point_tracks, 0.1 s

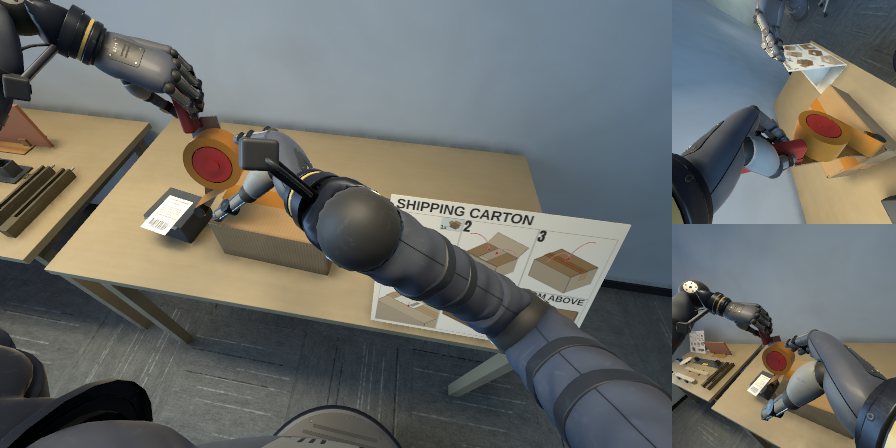R -136 -66 409, -82 15 55, 12 -90 42, 96, tips 15 -12 123, 21 105 125, 4 107 125, -13 107 122, -28 104 103. L -262 -194 533, 14 25 96, -98 -11 17, 16, tips 15 -29 125, 16 -60 125, 4 -59 126, -12 -56 121, -28 -55 109. Base. Head 12 53. Camera 694, 0 -61 -80
0: (301.2, 147.8, 0.343)
1: (220.9, 212.1, 0.384)
2: (243.4, 139.7, 0.434)
3: (0.015, -0.012, 0.123)
4: (0.021, 0.105, 0.125)
5: (0.004, 0.107, 0.125)
6: (-0.013, 0.107, 0.122)
7: (-0.028, 0.104, 0.103)
10: (130.4, 58.8, 0.418)
11: (175.1, 110.8, 0.536)
12: (193.4, 111.8, 0.530)
13: (0.015, -0.029, 0.125)
14: (0.016, -0.060, 0.125)
15: (0.004, -0.059, 0.126)
16: (-0.012, -0.056, 0.121)
17: (-0.028, -0.055, 0.109)
base: (0.000, 0.000, 0.000)
head: (0.203, 0.919)

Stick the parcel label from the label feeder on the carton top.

0: (301.2, 148.2, 0.343)
1: (220.8, 212.4, 0.384)
2: (243.3, 140.0, 0.434)
4: (0.021, 0.105, 0.124)
6: (-0.013, 0.106, 0.122)
10: (130.6, 57.6, 0.417)
11: (179.2, 110.6, 0.533)
12: (189.9, 111.1, 0.530)
13: (0.015, -0.067, 0.108)
14: (0.020, -0.035, 0.114)
15: (0.004, -0.054, 0.123)
16: (-0.012, -0.049, 0.117)
17: (-0.027, -0.056, 0.109)
